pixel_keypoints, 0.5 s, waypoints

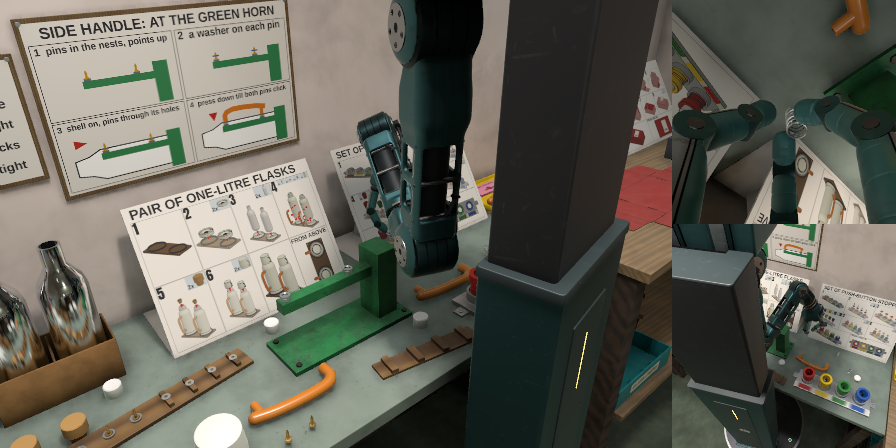R 127 5 1144, 5 90 43, -54 39 -75, 17, tips 0 -16 152, 15 9 152, -16 9 152. Base. Camera 1391, -5 -90 -44

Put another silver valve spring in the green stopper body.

R647423507648495502639502513t500499499i498499499m502499499 B500500500
